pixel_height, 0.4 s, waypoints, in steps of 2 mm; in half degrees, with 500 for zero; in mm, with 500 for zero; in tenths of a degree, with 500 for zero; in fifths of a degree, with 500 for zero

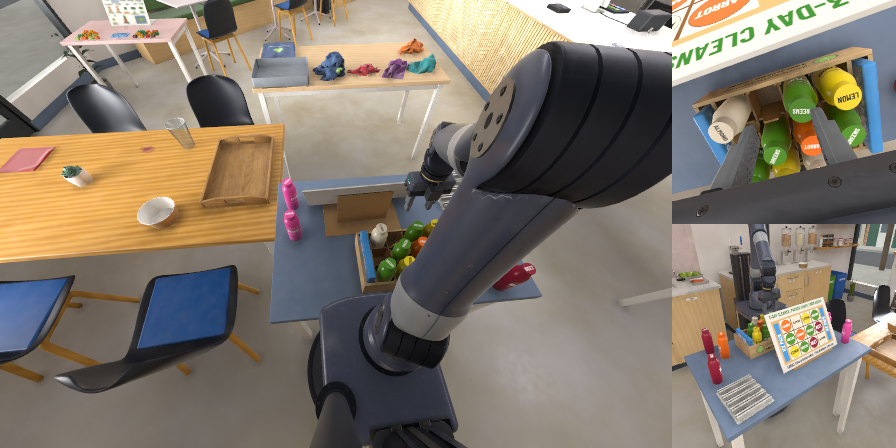R 242 527 403, 0 100 0, 100 0 8, 52. Base. Head -6 57. Camera 1602, 0 84 54, 100 0 0

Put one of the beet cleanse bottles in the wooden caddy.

R459198528500500499500 B500500500 E500500
